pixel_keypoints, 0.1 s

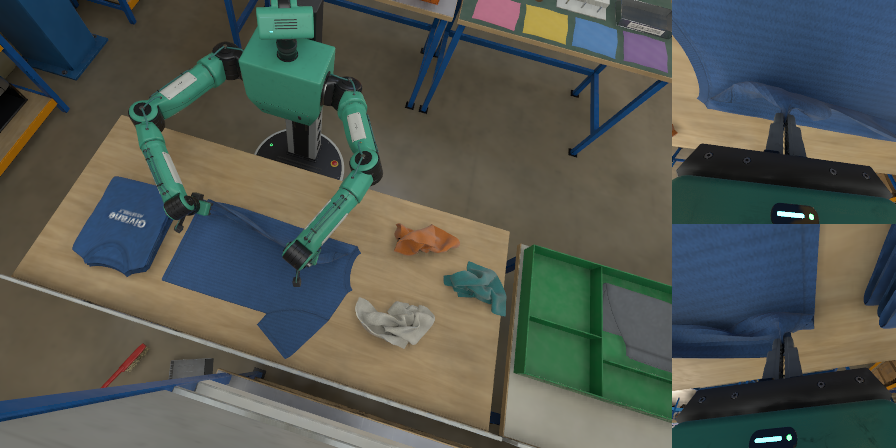R -507 -77 1346, 6 -10 99, -96 -29 3, 3. L -113 104 1245, 2 5 100, -96 -29 3, 4. Base. Camera 2123, 8 -37 -93

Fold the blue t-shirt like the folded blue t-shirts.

R356477507372474506369473505 L462555518465551516468552516 B500500500
